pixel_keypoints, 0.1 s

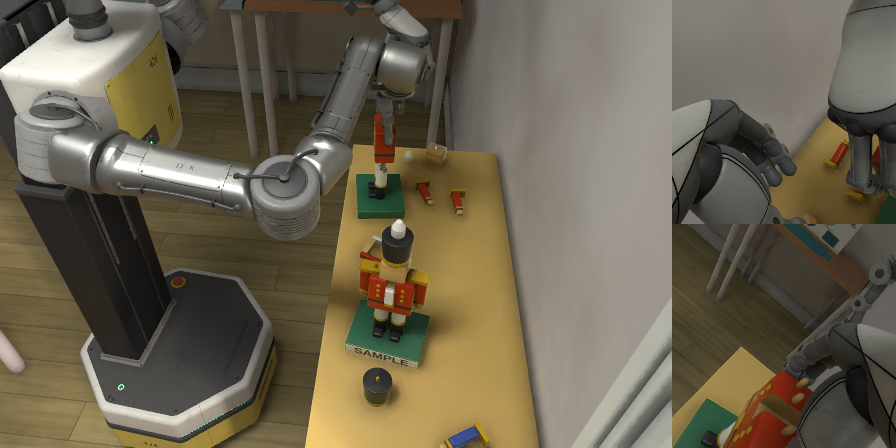R 108 -209 1202, 2 72 69, 2 -69 72, 73, tips 11 5 134, 26 93 135, 7 93 135, -11 46 60. L 155 -331 1236, 2 73 68, -88 -32 36, 37, tips 14 -24 134, 25 -77 135, 7 -77 135, -11 -43 71. Base. Camera 899, -1 -72 -70

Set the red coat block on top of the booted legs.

R549286508548375512545344503t500528498i499487499m500486498r500500500 L572201500555275501580284499t500501500m500500500r500500500 B500500500
